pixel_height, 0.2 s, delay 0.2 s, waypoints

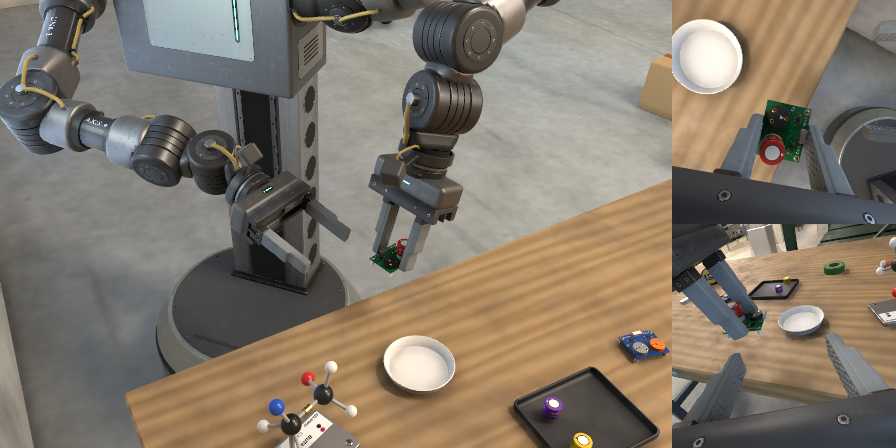R -15 546 666, 76 26 -60, -62 -1 -78, 76. L 82 544 651, -23 95 -21, -67 0 74, 39. Camera 640, 0 61 80, 100 -1 0

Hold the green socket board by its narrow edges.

R320245095500499500500 L333241107499485501490
